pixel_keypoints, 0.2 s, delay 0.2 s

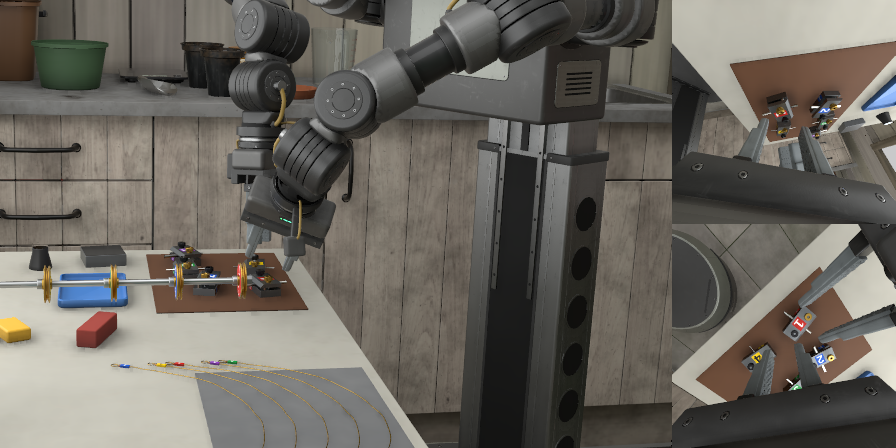R -109 14 1585, -3 100 9, -26 8 -96, 30. L -89 41 1525, -29 59 75, -93 -35 -8, 43. Base. Camera 443, 4 -97 -22

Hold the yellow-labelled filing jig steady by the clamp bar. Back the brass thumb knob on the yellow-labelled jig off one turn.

R423379526439503507404502524 L451438514422512518444554495 B500500500
